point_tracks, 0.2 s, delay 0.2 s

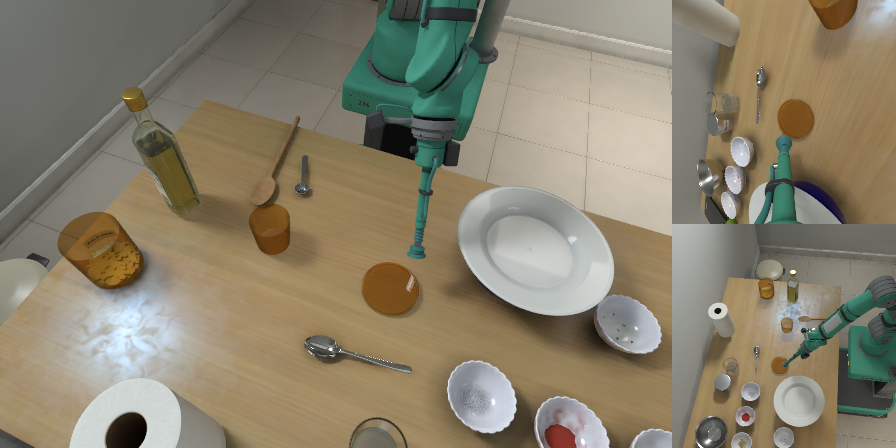R 141 54 696, -4 92 39, -15 -39 91, 40. Camera 698, 2 -56 -83
0: (424.0, 188.5, 0.650)
1: (421.5, 261.9, 0.669)
2: (409.9, 246.1, 0.723)

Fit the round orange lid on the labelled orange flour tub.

0: (421.2, 194.0, 0.649)
1: (417.6, 266.4, 0.673)
2: (406.8, 249.3, 0.727)
